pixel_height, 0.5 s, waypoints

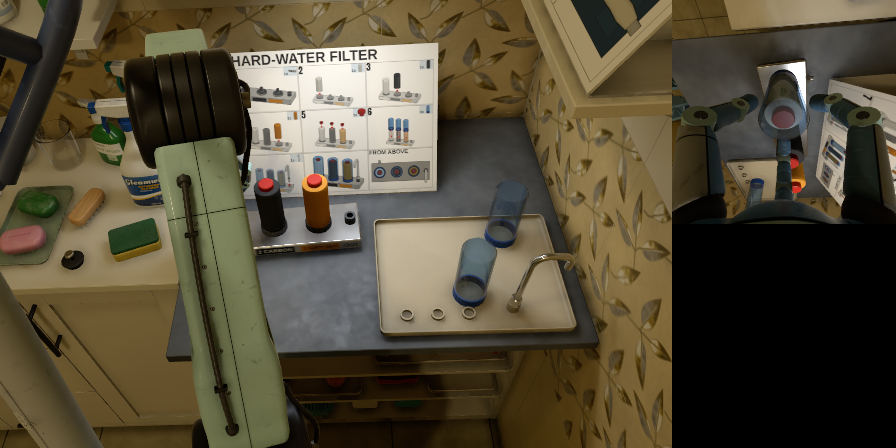R -249 752 724, 0 100 1, 55 -1 84, 66, tips 0 -41 146, 35 21 146, -35 21 146. Base. Camera 910, -3 77 64, 100 4 0

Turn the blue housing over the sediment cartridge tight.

R216185159499444500501t500500500i500499500m500500500 B500500500
